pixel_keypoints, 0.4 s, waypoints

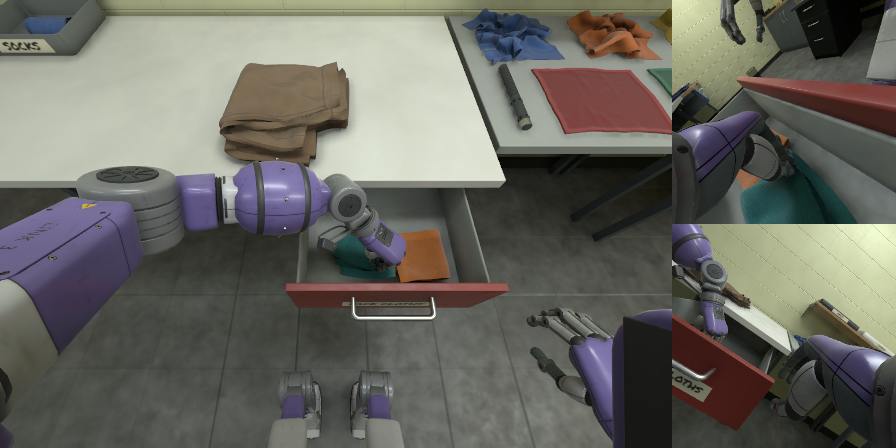R 312 176 399, 0 0 100, 0 -100 0, 32, tips 15 24 124, 21 70 125, 4 70 125, -12 70 121. L 100 93 601, 0 46 89, -92 -35 18, 0, tips 15 -39 125, 22 -52 126, 3 -48 124, -13 -47 121. Base. Head 0 62. Camera 1252, 0 -47 -88

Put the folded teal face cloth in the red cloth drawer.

R787744502701693502700647502t500499500i500501500m500500500r500501500 L553525484539556486548560487t506457475i497527486m502510495 B500500500
